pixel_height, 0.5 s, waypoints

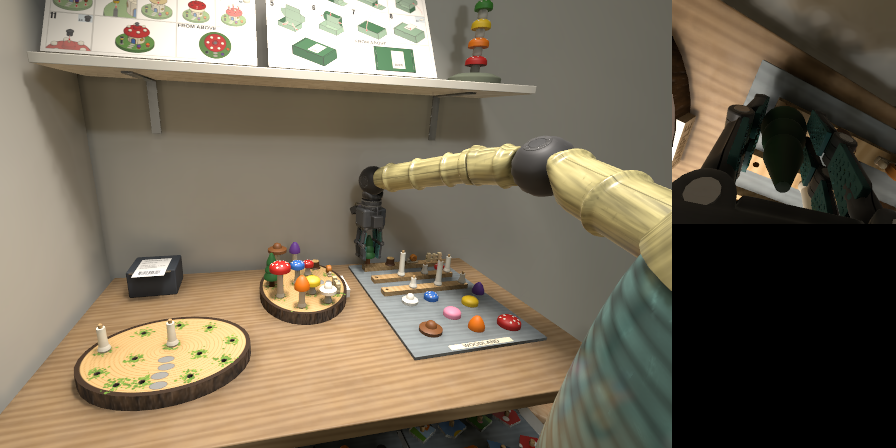R 119 408 1053, 0 100 -1, 91 0 42, 42. Base. Camera 480, 1 29 96, 100 -4 0

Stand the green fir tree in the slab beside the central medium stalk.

R363223172501500500490 B500500500
